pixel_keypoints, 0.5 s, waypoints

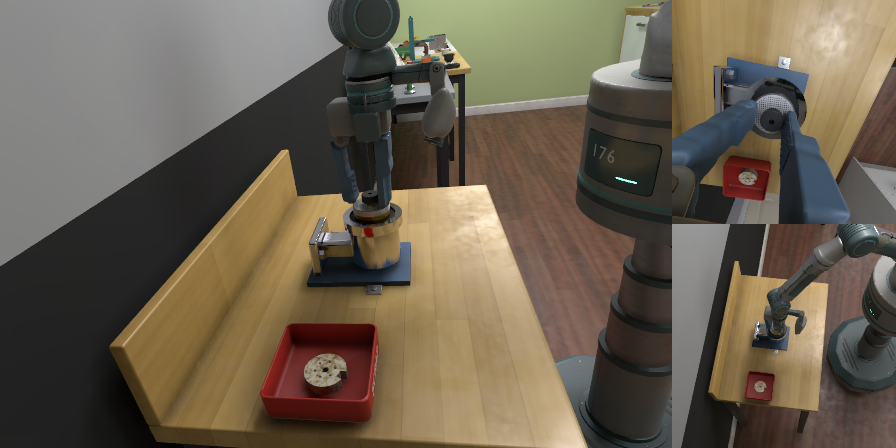R 67 -44 643, 13 88 46, 96 0 -29, 34. Base. Camera 389, -14 -88 -45

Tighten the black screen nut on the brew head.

R530337528528461483546441565 B500500500
